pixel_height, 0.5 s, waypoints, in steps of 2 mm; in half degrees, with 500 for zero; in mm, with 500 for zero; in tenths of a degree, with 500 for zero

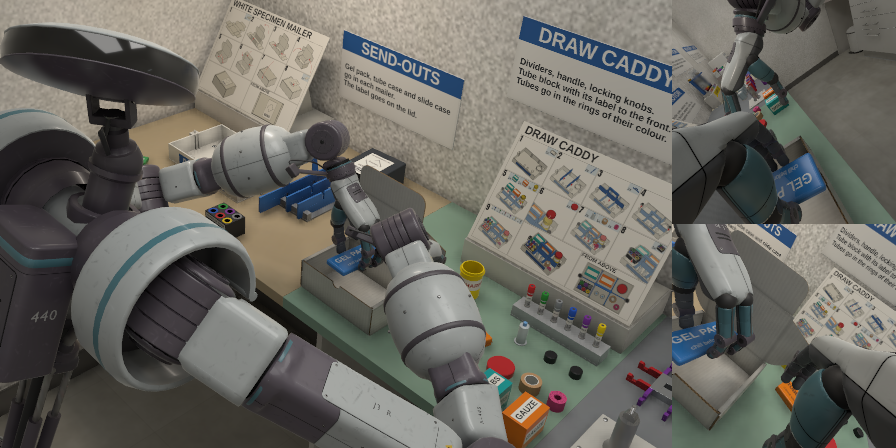R 220 968 1206, 4 100 6, 57 -7 82, 81, tips 21 7 153, 30 108 155, 6 109 154. L 106 983 1339, 3 100 -2, -69 3 72, 53, tips 21 -20 153, 30 -93 154, 6 -95 154. Base. Camera 1963, 4 56 83, 100 -7 0

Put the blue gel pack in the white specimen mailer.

R412291497500500500501t500500500i500499500m500500500 L358266468500499499485t501486498i499509498m500505499 B500500500
